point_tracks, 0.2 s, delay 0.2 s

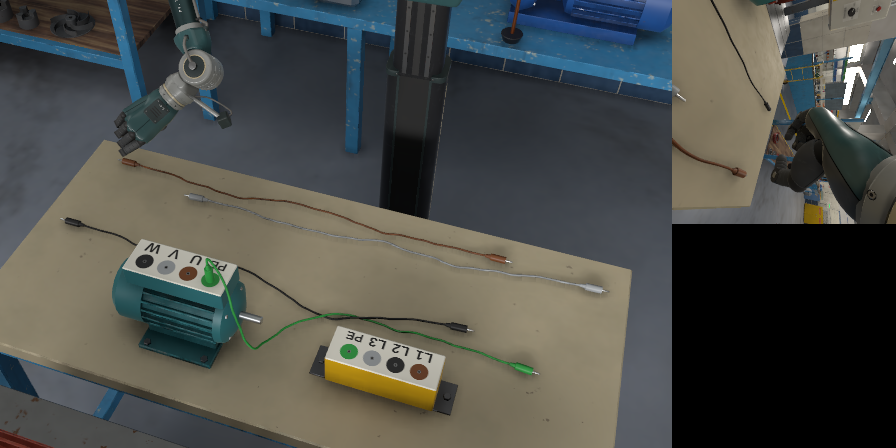R -418 -160 1562, -61 34 71, -45 59 -67, 14, tips 17 26 106, 17 67 107, 6 44 74, -10 40 66, -21 39 59. Base. Camera 1163, 0 -67 -75
0: (156.2, 118.8, 1.476)
1: (135.1, 140.0, 1.573)
2: (124.6, 148.7, 1.550)
3: (0.017, 0.026, 0.106)
4: (0.017, 0.067, 0.107)
5: (0.006, 0.044, 0.074)
6: (-0.010, 0.040, 0.066)
7: (-0.021, 0.039, 0.059)
base: (0.000, 0.000, 0.000)

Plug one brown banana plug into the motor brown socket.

0: (158.4, 129.2, 1.555)
1: (130.1, 141.0, 1.644)
2: (121.5, 150.9, 1.622)
3: (0.017, 0.027, 0.106)
